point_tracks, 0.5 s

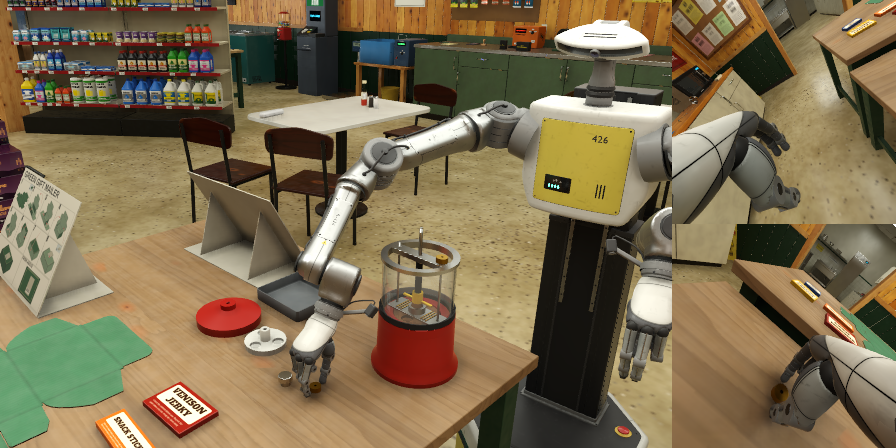R -45 344 1230, 0 93 37, -64 29 -72, 22, tips 14 24 134, 17 77 136, 7 48 71, -11 45 64. L 512 236 994, 0 93 37, 49 -32 81, 56, tips 13 -15 134, 26 -87 135, 7 -87 135, -11 -43 72. Base. Camera 794, 0 -93 -37
0: (313.6, 335.7, 1.185)
1: (320.6, 378.8, 1.245)
2: (307.5, 388.5, 1.214)
3: (0.014, 0.024, 0.134)
4: (0.017, 0.077, 0.136)
5: (0.007, 0.048, 0.071)
6: (-0.011, 0.045, 0.064)
10: (644.6, 298.6, 0.949)
11: (632.7, 348.7, 1.024)
12: (629.4, 371.4, 0.963)
13: (0.013, -0.015, 0.134)
14: (0.026, -0.087, 0.135)
15: (0.007, -0.087, 0.135)
16: (-0.011, -0.043, 0.072)
base: (0.000, 0.000, 0.000)

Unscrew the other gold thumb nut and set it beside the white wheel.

0: (313.5, 330.2, 1.181)
1: (320.4, 373.8, 1.241)
2: (307.4, 383.3, 1.210)
3: (0.015, 0.024, 0.134)
5: (0.006, 0.048, 0.078)
6: (-0.011, 0.044, 0.071)
10: (644.6, 298.5, 0.949)
11: (632.7, 348.6, 1.024)
12: (629.3, 371.2, 0.963)
14: (0.026, -0.086, 0.135)
16: (-0.011, -0.044, 0.071)
